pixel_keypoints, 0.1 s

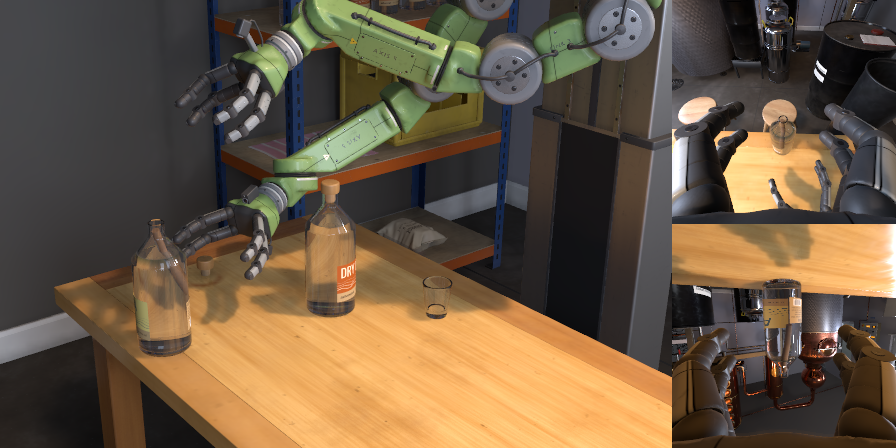R -199 51 1641, -50 56 -66, 86 20 -48, 122, tips 18 -69 146, 18 69 147, -18 69 147, -18 -69 147. L -194 -159 1500, -68 66 -31, -62 -30 73, 90, tips 18 53 147, 18 -53 147, -18 -53 147, -18 53 147. Camera 782, 0 -92 -38

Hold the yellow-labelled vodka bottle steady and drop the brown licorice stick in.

done
